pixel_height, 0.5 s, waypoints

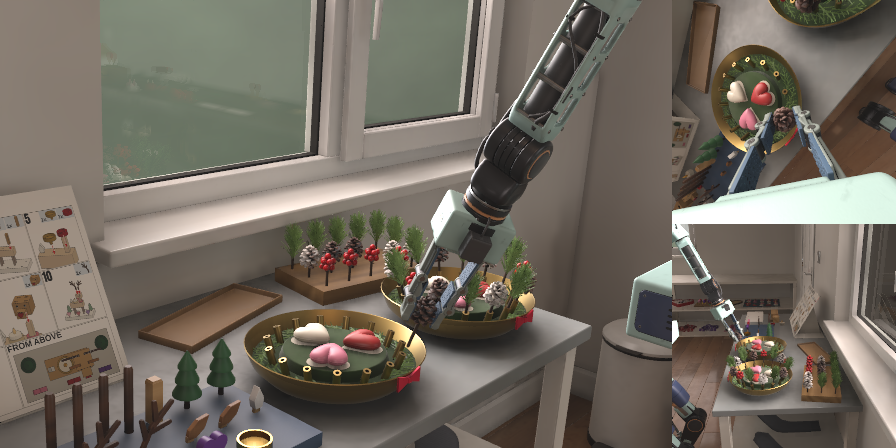R 154 461 1175, -33 91 26, 94 31 13, 33. Base. Camera 596, 2 28 96, 100 -6 0

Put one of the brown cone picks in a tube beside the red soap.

R420314124502500504497 B500500500
